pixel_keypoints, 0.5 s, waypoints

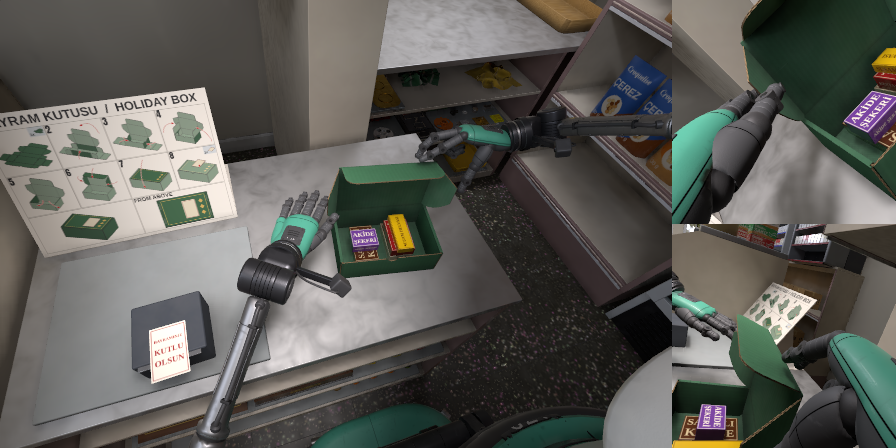R 220 -107 702, -62 67 41, -79 -53 -32, 96, tips 15 -12 123, 23 104 125, 6 107 126, -10 40 66, -21 38 60. L -53 44 691, 3 30 95, -22 93 -29, 30, tips 56 -104 74, 27 -143 97, 5 -154 102, -17 -144 98, -40 -122 85. Base. Camera 696, 5 -58 -81

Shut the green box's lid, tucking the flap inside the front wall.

R646365514619456513580408513t500500500i500502499m500500500r500500500l500500499 L466505500t501500500i500500500m500500500r500500500l500501500 B500500500
